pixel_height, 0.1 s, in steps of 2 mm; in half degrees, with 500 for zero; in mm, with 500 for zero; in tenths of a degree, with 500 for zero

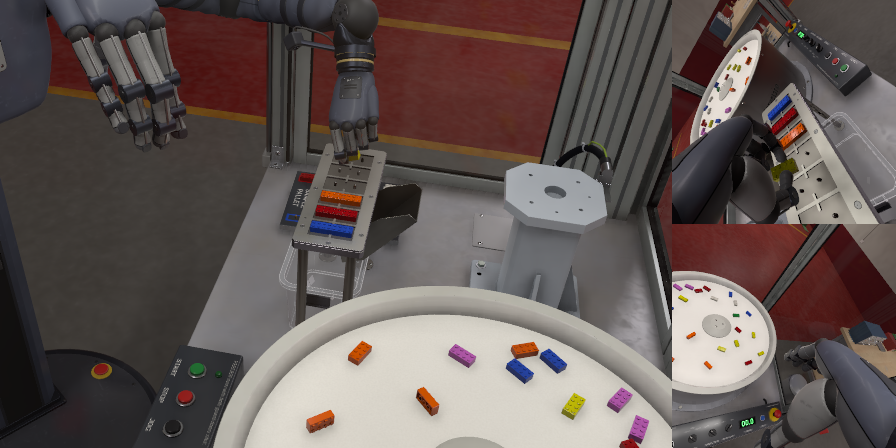R -153 341 587, 0 100 0, 68 0 -73, 96, tips 15 -12 123, 21 106 124, 4 106 125, -13 107 122, -28 104 102. L 62 708 1061, 17 98 -4, 16 1 99, 4, tips 18 -33 107, 19 -59 108, 7 -45 63, -10 -43 55, -22 -42 51. Base. Camera 1721, 4 62 78, 100 -6 0

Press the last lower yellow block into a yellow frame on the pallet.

R132097690 L348150508497486502496t501492496i501508495m500501500r500501500l501501501 B500500500
